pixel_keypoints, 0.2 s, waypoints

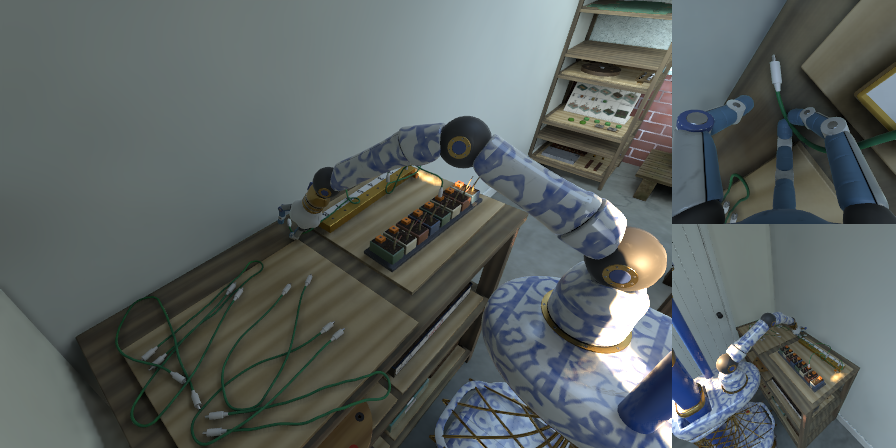R -126 23 1060, -42 49 76, 73 69 -3, 29, tips 0 -47 147, 12 7 147, -5 4 149. Base. Camera 1537, -3 -78 -63

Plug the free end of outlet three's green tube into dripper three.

R471480502450501502463521502t500500500i502496500m482498499 B500500500
